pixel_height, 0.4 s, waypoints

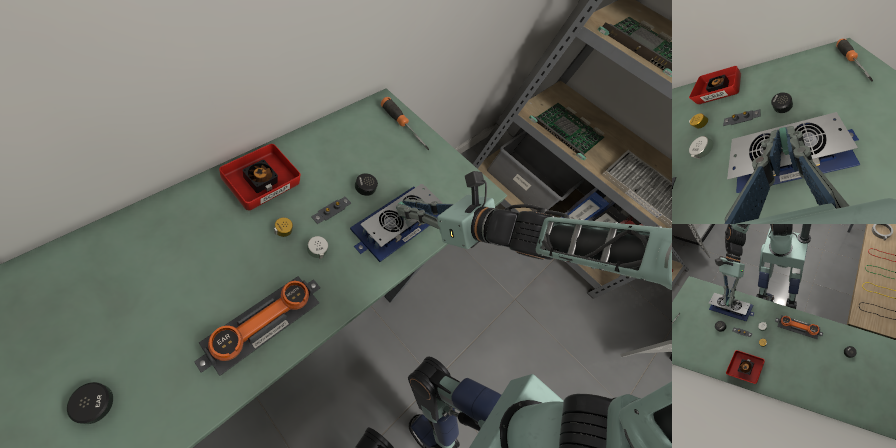R 265 651 460, -48 66 58, 77 0 64, 11. Base. Camera 722, 13 84 52, 99 -15 0

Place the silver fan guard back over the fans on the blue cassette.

R407209063500501500489
